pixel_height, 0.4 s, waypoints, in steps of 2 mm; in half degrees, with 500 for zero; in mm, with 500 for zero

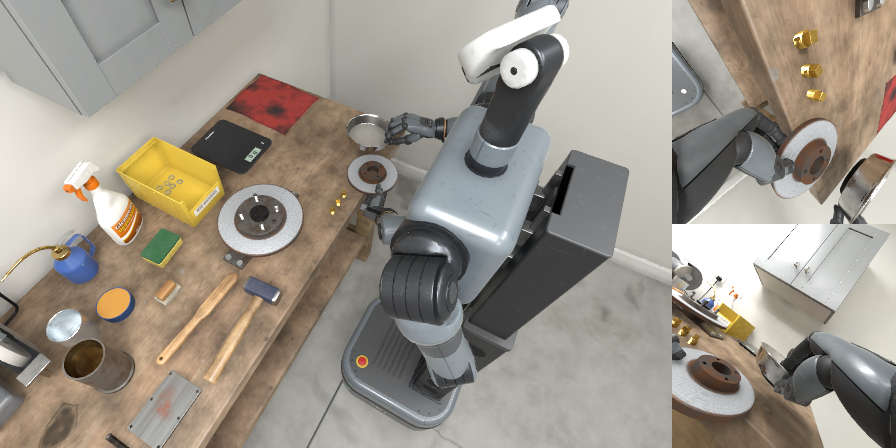R 170 874 869, -70 70 10, -69 -71 11, 0, tips 17 41 123, 24 57 125, 6 53 125, -13 56 121. L 124 941 725, 16 0 99, 36 -93 -6, 7, tips 17 -37 123, 25 -63 124, 6 -56 125, -13 -53 121. Camera 1827, 0 84 54, 100 0 0

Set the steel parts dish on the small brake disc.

R394154478500486501500t504532482i498479490m500490495r500494498 L376189443500500500493t500492498i499506498m500504498r500500500
